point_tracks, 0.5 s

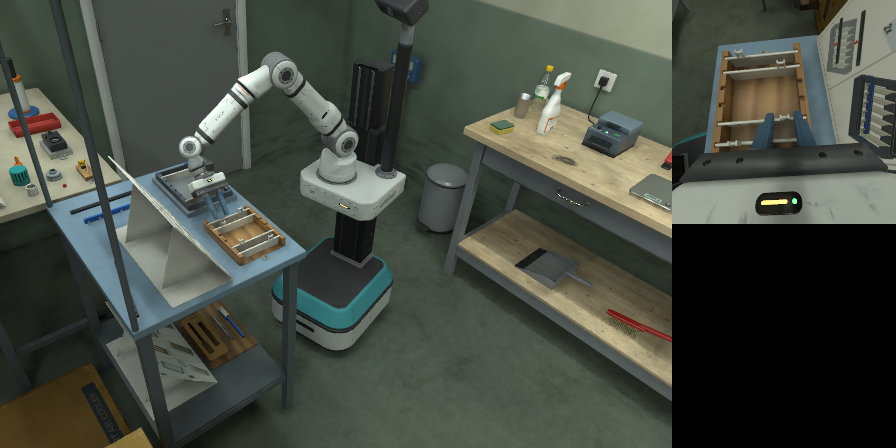R -369 -34 1646, 38 92 7, -76 36 -55, 27. Base. Camera 1071, 7 -79 -60
0: (204.4, 177.4, 1.638)
1: (225.9, 209.7, 1.659)
2: (212.9, 214.8, 1.633)
base: (0.000, 0.000, 0.000)

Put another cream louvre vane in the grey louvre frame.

0: (207.3, 185.3, 1.645)
1: (228.6, 217.4, 1.665)
2: (215.8, 222.5, 1.640)
